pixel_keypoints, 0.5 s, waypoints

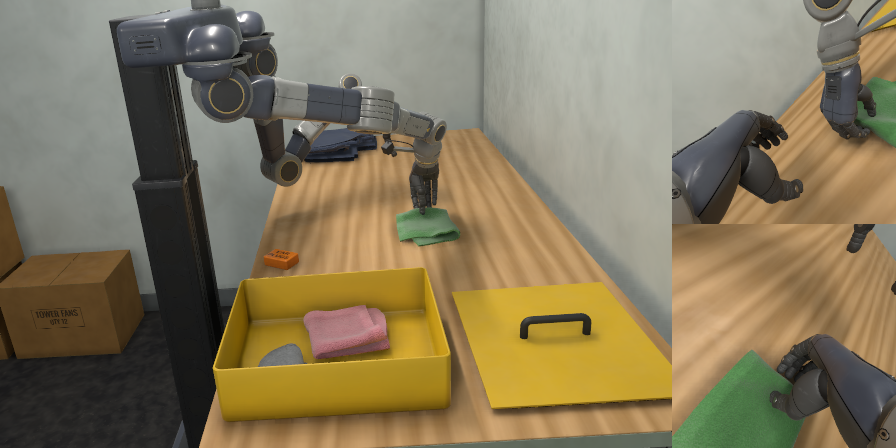R 226 -41 1652, 10 99 12, -5 -11 99, 26, tips 15 26 124, 21 67 125, 4 67 125, -13 67 122, -27 69 109. L 198 -212 1753, 32 91 27, -88 18 44, 60, tips 15 -10 124, 21 -84 125, 4 -84 125, -12 -85 121, -28 -87 110. Base. Camera 639, -8 -92 -38

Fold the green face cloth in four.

R579406498585475500580470508t500493500i500507500m500508500r500508500l500508500 L556327500556392500582382500t500500500i500501500m500500500r500500500l500501500 B500500500
